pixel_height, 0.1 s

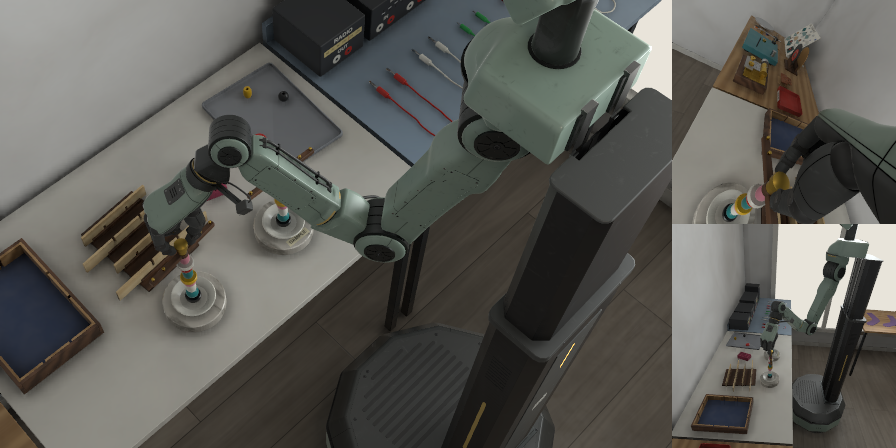R -255 1472 848, 1 100 0, -93 0 -37, 9, tips 15 37 149, 24 75 151, 8 53 85, -13 50 75. Base. Camera 1726, 2 85 52, 100 -2 0

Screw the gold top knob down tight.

R179242254500500500492t508509498i497492498m500500500r500500500 B500500500
